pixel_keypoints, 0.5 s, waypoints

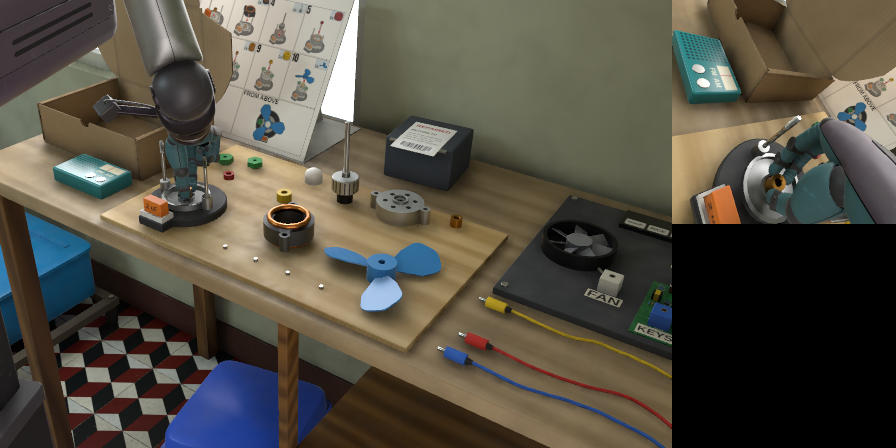R -229 -58 1130, -5 83 55, -12 -55 83, 11, tips 15 31 125, 25 57 126, 6 56 126, -11 43 56, -22 42 51. Base. Camera 583, 3 -86 -51

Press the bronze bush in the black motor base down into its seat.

R345335500350454494351431506t500495500i499512500m500512500r501496506l501496505 B500500500
